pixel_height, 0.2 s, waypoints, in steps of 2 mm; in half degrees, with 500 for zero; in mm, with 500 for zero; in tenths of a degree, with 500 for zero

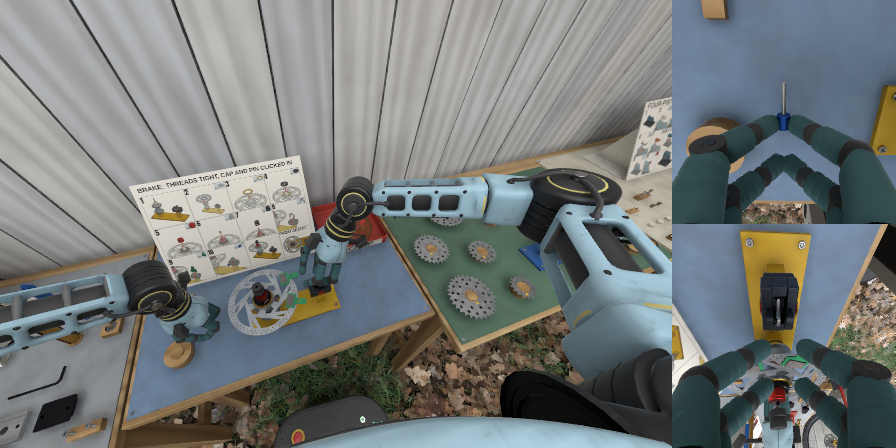R -54 492 269, -42 87 -24, 38 -7 -92, 19, tips 18 -17 131, 19 17 131, -19 17 131, -19 -17 131. L -311 589 181, 0 100 0, 95 0 32, 5, tips 19 10 131, 19 -11 131, -19 -5 130, -19 5 130. Base. Camera 1403, 0 76 66, 100 0 0

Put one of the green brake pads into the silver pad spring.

R310272457487513500501t500500500i500501500m500500500r500500500 L204328407500500500495t500484492i497526485m500519489r500482489 B500500500
